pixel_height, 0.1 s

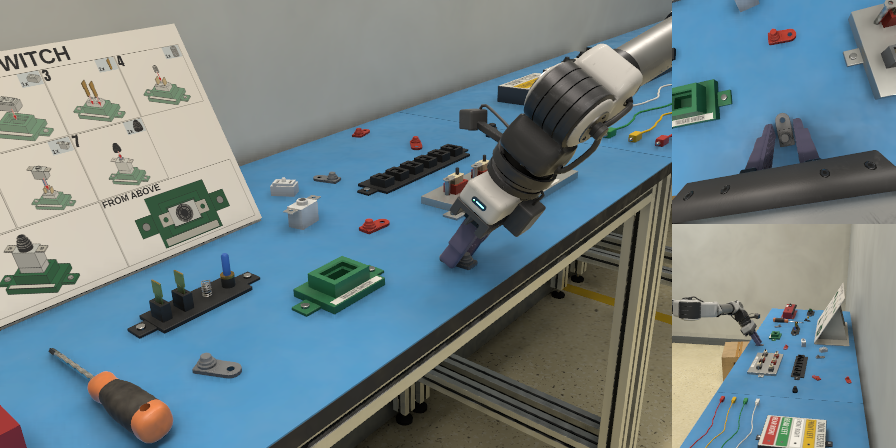R 127 362 741, -40 85 35, 67 1 74, 27. Base. Camera 379, -2 40 92, 100 6 0

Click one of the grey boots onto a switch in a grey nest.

R459251015500500500497
